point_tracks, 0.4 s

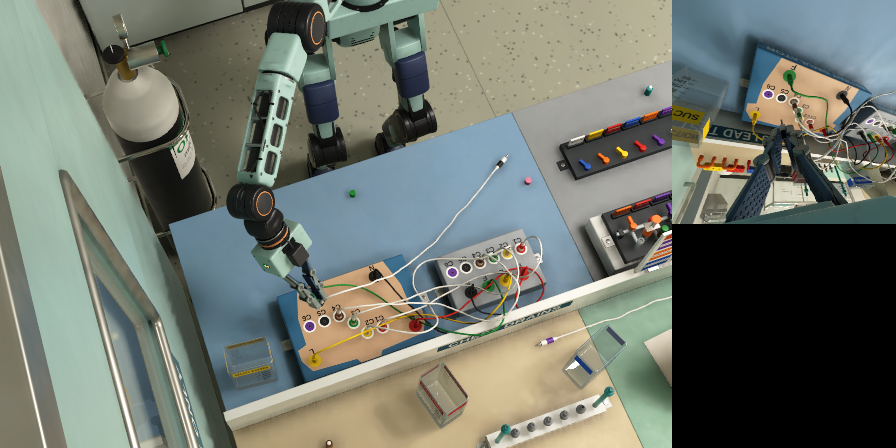R -42 145 1920, 41 66 63, 58 -72 38, 10. Base. Camera 2838, -2 -39 -92
0: (288.1, 257.2, 1.844)
1: (309.9, 300.9, 1.914)
2: (318.6, 289.8, 1.925)
base: (0.000, 0.000, 0.000)

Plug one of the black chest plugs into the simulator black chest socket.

0: (283.9, 266.2, 1.909)
1: (310.5, 308.8, 1.971)
2: (318.5, 299.9, 1.978)
